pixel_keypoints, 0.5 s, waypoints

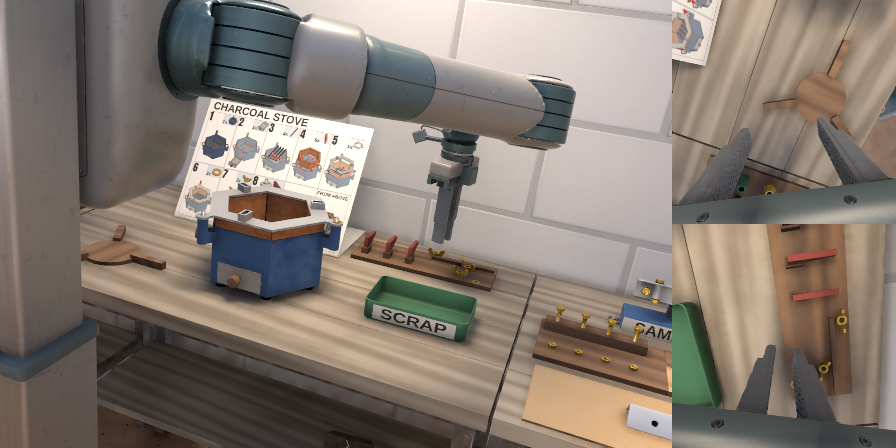R 220 23 1405, -12 93 35, 60 -22 77, 22. L -446 -141 1388, -11 93 35, 14 36 -92, 82. Base. Camera 589, 11 -93 -35

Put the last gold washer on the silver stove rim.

R655467499639552500649545498 L283310500279407500287387500 B500500500
